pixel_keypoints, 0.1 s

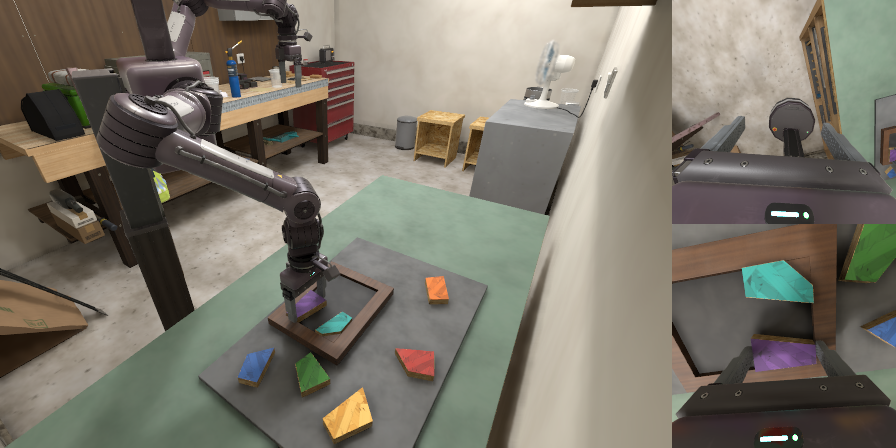R -68 192 805, 2 85 52, -63 42 -66, 91. L -169 -531 1252, 1 85 53, 55 43 -71, 110. Base. Camera 638, -1 -85 -53

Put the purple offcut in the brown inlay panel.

R468559500488597506452641494 L451233500462290500446283500 B500500500
